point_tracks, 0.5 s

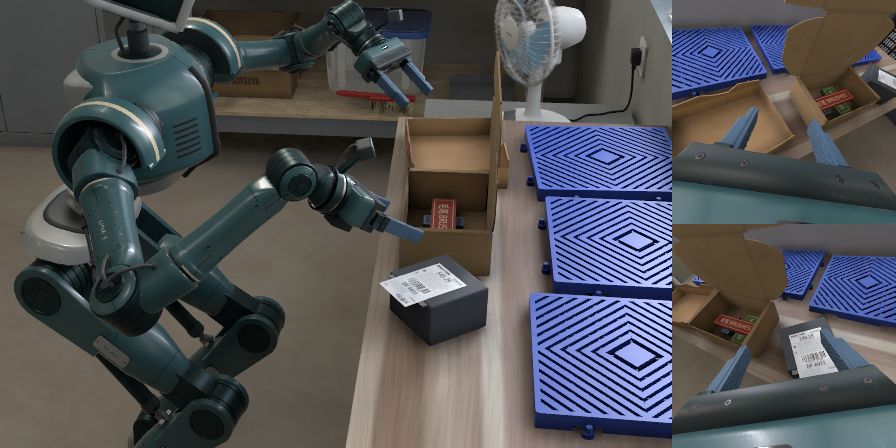R 94 -8 1564, 76 30 58, 43 44 -79, 97. L 153 -253 1984, 64 75 -18, -64 39 -66, 70. Base. Camera 948, -2 -87 -50
0: (337.3, 193.2, 1.495)
1: (378.5, 202.0, 1.610)
2: (414.6, 235.0, 1.518)
10: (373.6, 49.9, 2.006)
11: (399.6, 100.7, 1.954)
12: (426.6, 86.8, 2.014)
base: (0.000, 0.000, 0.000)

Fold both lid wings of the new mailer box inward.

0: (409.0, 198.5, 1.506)
1: (462.5, 213.8, 1.595)
2: (481.9, 242.7, 1.516)
10: (425.8, 64.7, 1.984)
11: (465.1, 112.2, 1.941)
12: (480.9, 95.3, 2.013)
